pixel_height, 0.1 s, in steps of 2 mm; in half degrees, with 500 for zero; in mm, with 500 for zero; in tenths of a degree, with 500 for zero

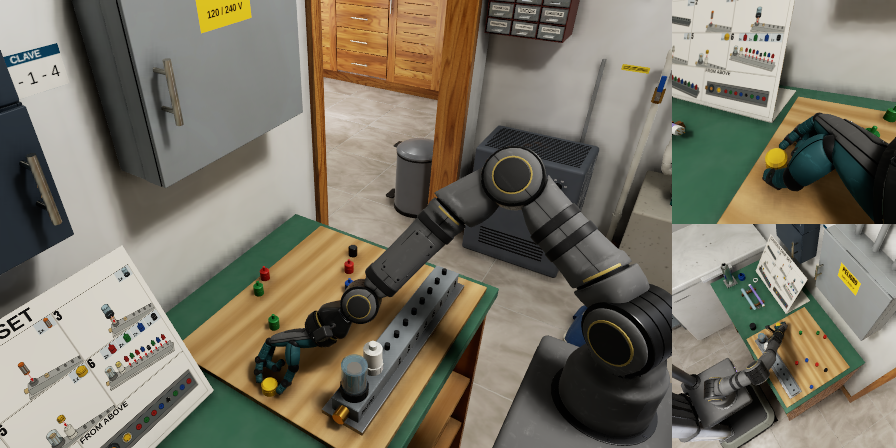R -129 730 583, -35 73 -58, -83 4 55, 20, tips 13 17 104, 13 62 105, 5 37 63. Base. Camera 1579, -1 57 82, 100 2 0

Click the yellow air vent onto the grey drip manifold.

R269381425500500500495t500504500i500496500m500500500 B500500500
